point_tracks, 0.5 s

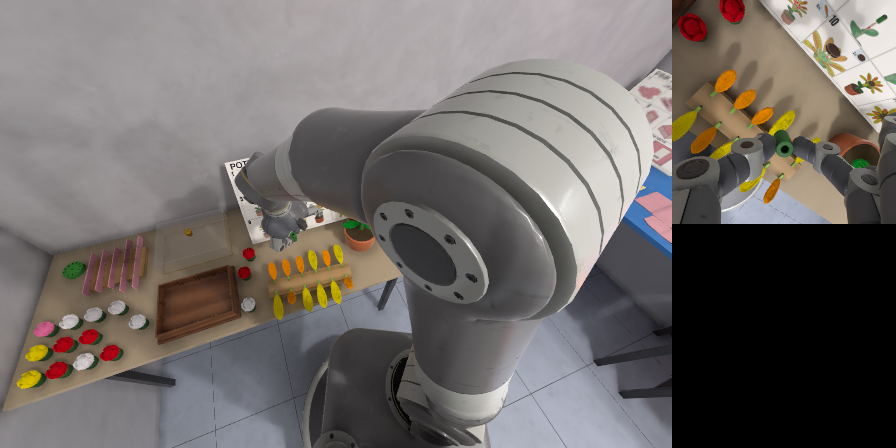R -123 29 723, 2 39 92, 50 -80 33, 13, tips 0 -19 175, 30 102 174, 0 17 177, -30 94 176. Base. Camera 811, 0 -59 -81
0: (282.5, 215.4, 0.612)
1: (288.1, 238.1, 0.717)
2: (294.7, 228.4, 0.728)
3: (0.000, -0.019, 0.175)
4: (0.030, 0.102, 0.174)
5: (0.000, 0.017, 0.177)
6: (-0.030, 0.094, 0.176)
base: (0.000, 0.000, 0.000)

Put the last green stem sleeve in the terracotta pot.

0: (328.0, 189.9, 0.623)
1: (328.5, 214.1, 0.730)
2: (332.2, 208.6, 0.737)
3: (0.000, -0.013, 0.173)
4: (0.030, 0.107, 0.170)
5: (0.000, 0.008, 0.174)
base: (0.000, 0.000, -0.001)
